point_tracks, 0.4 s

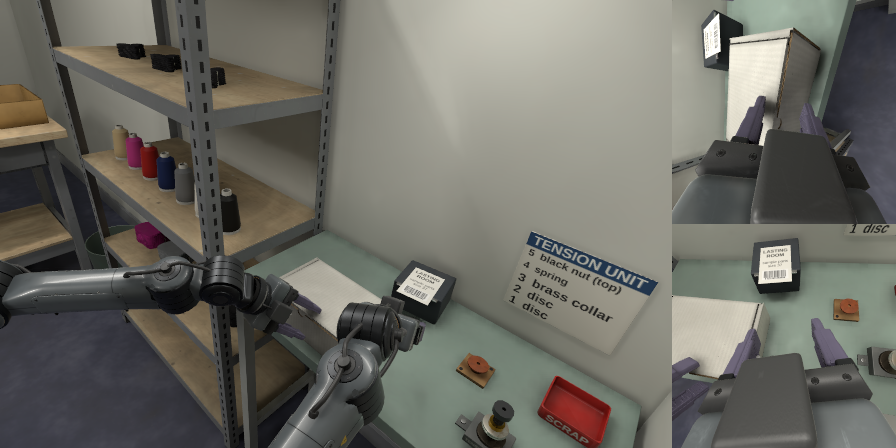R 115 183 708, 35 18 92, 89 25 -38, 75. L -62 196 776, 63 48 61, -54 84 -10, 51. Base. Camera 1440, 9 -86 -51
0: (381.6, 325.6, 0.598)
1: (373.1, 312.5, 0.727)
2: (421.5, 330.4, 0.690)
10: (260.3, 298.3, 0.702)
11: (295.0, 334.4, 0.772)
12: (314.0, 304.3, 0.779)
base: (0.000, 0.000, 0.000)

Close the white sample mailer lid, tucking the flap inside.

0: (381.5, 312.2, 0.609)
1: (381.0, 308.1, 0.733)
2: (420.1, 308.9, 0.703)
10: (257.8, 297.5, 0.698)
11: (292.8, 333.9, 0.768)
12: (311.8, 303.8, 0.776)
